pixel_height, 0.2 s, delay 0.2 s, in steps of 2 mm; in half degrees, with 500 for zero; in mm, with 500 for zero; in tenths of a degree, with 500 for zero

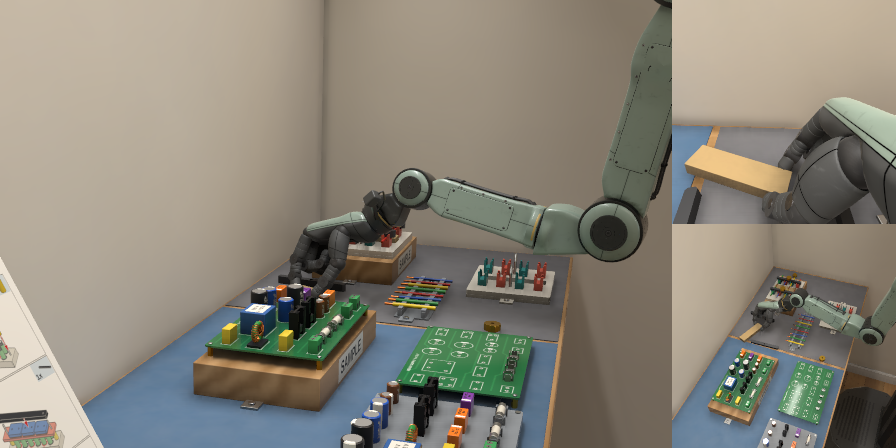R -42 448 1558, -37 88 -30, -77 -10 63, 16, tips 21 32 149, 20 80 150, 8 54 75, -13 52 67. Base. Camera 1320, 0 21 98, 100 -2 0

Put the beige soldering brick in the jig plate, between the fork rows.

R306284437500500500503t499497500i500502500m500500500r500499500 B500500500
